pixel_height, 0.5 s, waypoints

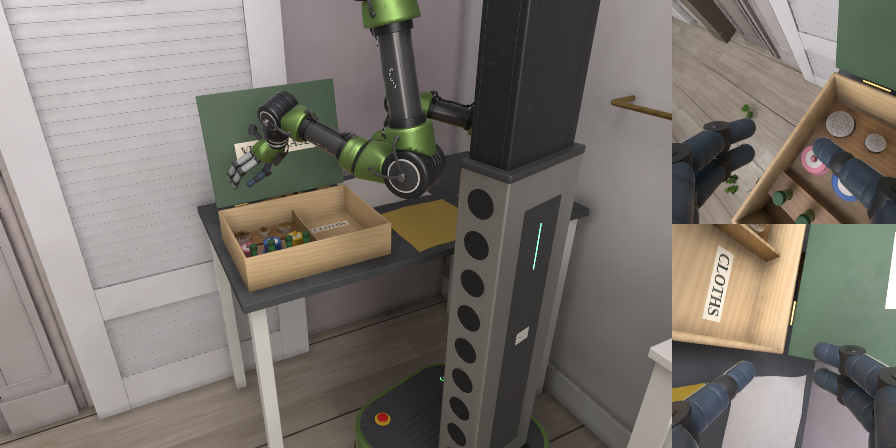R 50 527 1362, -60 67 43, -49 -74 46, 46, tips 0 -32 146, 12 31 146, -12 31 147. L -256 490 1184, -68 73 5, 50 41 77, 45, tips 0 32 146, 12 -31 147, -12 -31 147. Base. Camera 715, -2 46 89, 100 4 0

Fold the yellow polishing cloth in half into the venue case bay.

R384165170464566507501t500500500i500500500m500500500 L312179202506512462499t500500500i500500500m500500500 B500500500
